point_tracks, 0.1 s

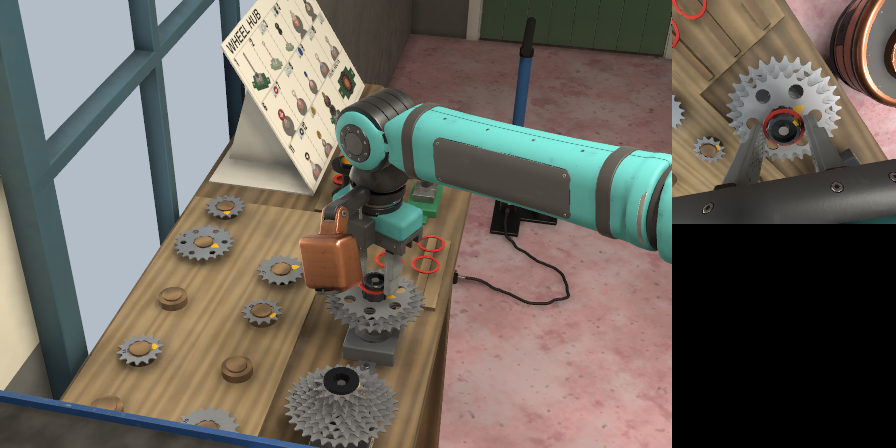R 52 71 1274, 0 82 57, 78 36 -51, 41. Base. Camera 896, 0 -82 -57
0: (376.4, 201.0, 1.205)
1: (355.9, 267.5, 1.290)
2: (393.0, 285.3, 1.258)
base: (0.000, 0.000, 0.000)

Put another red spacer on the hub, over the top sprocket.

0: (375.6, 209.8, 1.213)
1: (358.7, 277.0, 1.294)
2: (388.6, 291.4, 1.269)
